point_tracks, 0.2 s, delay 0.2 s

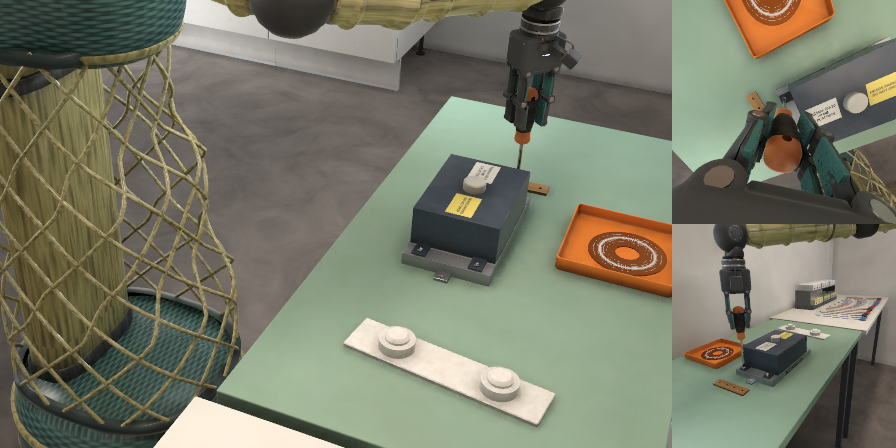R 328 -191 1590, -2 84 55, -91 21 -36, 30. Camera 1701, 3 -84 -54
0: (535.4, 46.3, 1.524)
1: (537.6, 109.5, 1.599)
2: (513.1, 114.4, 1.581)

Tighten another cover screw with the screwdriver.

0: (536.3, 47.7, 1.525)
1: (538.3, 115.6, 1.584)
2: (514.8, 110.9, 1.598)
